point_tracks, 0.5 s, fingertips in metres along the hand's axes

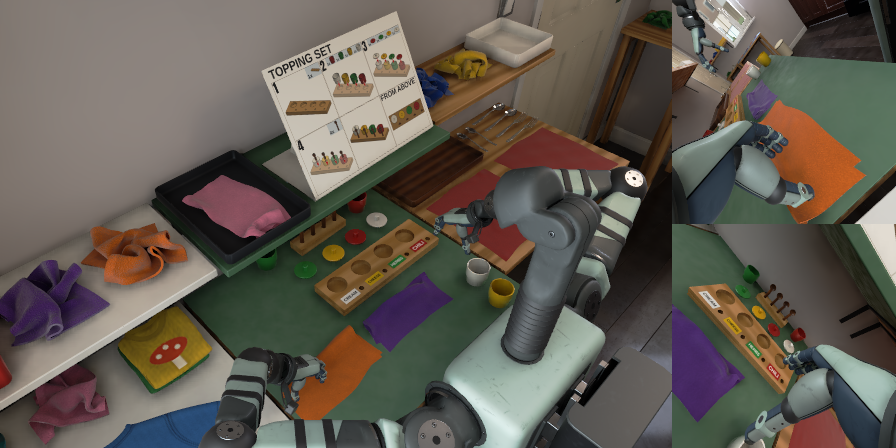R 289 42 1389, 1 73 68, -68 -50 54, 81, tips 13 -11 103, 18 87 105, 3 90 106, -10 91 103. L -61 368 1247, 2 73 68, -74 47 -48, 57, tips 13 -5 105, 18 -75 105, 3 -75 105, -10 -75 102. Base. Camera 1165, -1 -73 -69
0: (457.2, 203.5, 1.307)
1: (466.8, 250.2, 1.361)
2: (435.0, 229.6, 1.416)
3 thumb: (0.013, -0.011, 0.103)
4 index: (0.018, 0.087, 0.105)
5 middle: (0.003, 0.090, 0.106)
6 ring: (-0.010, 0.091, 0.103)
10: (304.6, 356.5, 1.165)
11: (294.4, 397.4, 1.228)
12: (320.6, 376.2, 1.265)
13 thumb: (0.013, -0.005, 0.105)
14 index: (0.018, -0.075, 0.105)
15 middle: (0.003, -0.075, 0.105)
16 ring: (-0.010, -0.075, 0.102)
base: (0.000, 0.000, 0.000)

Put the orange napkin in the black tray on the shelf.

0: (457.3, 203.5, 1.307)
1: (466.7, 250.2, 1.362)
2: (435.1, 229.6, 1.416)
3 thumb: (0.013, -0.010, 0.104)
4 index: (0.018, 0.089, 0.105)
5 middle: (0.003, 0.089, 0.105)
10: (305.4, 363.1, 1.181)
11: (295.0, 403.0, 1.245)
12: (321.0, 381.8, 1.282)
13 thumb: (0.013, -0.004, 0.105)
